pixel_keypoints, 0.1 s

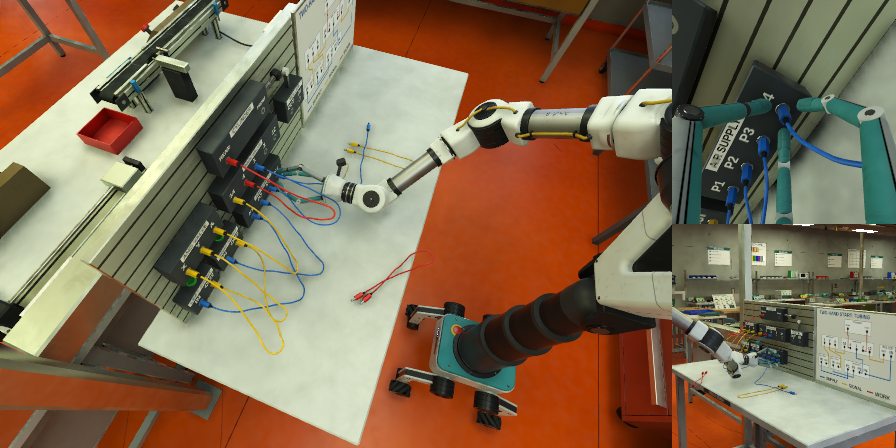R -162 -145 1016, -92 -26 28, 11 53 84, 33, tips 0 -23 199, 20 12 199, -20 12 199. Base. Camera 899, 2 -49 -87

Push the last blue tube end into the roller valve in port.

R485441494447418491451438498t500499501i501500500m499501500 B500500500
